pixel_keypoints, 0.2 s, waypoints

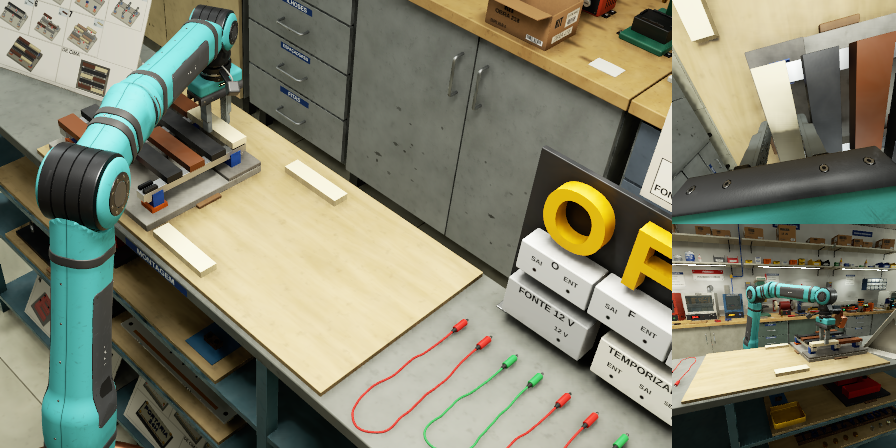R -255 -218 1973, -5 75 66, -71 43 -55, 37. Camera 2119, 5 -75 -66

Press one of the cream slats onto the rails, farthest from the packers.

R379285505385353500377359510
